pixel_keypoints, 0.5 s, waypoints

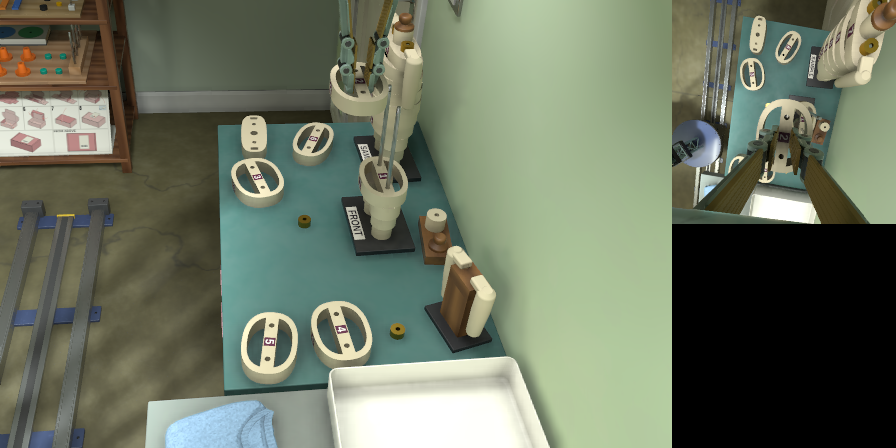R 41 -254 1279, -8 75 66, 98 -5 17, 21. Base. Camera 1010, 7 -75 -66

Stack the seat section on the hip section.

R570167500552265501569265499 B500500500
